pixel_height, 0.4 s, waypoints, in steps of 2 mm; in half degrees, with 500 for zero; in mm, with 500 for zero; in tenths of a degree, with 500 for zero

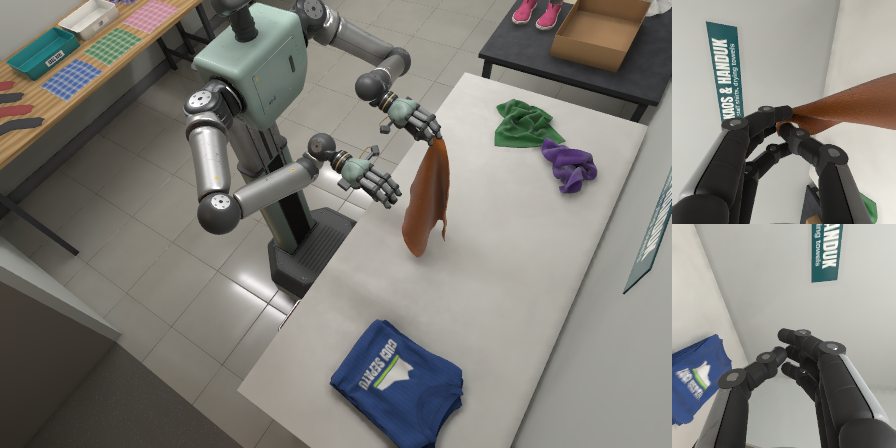R 11 933 652, 74 24 -63, 17 -97 -17, 0, tips 0 -6 144, 23 3 146, 0 8 148, -23 2 146. L 144 939 852, 73 37 -57, -29 93 22, 1, tips 0 4 143, 23 0 143, 0 -15 149, -23 8 141. Base. Camera 2266, -12 84 53, 99 14 0

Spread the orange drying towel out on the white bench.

R390197666500500500500t500501499i500500500m500495498r500500500 L433136663500500500499t500481488i500503498m500522491r500500499 B499466500
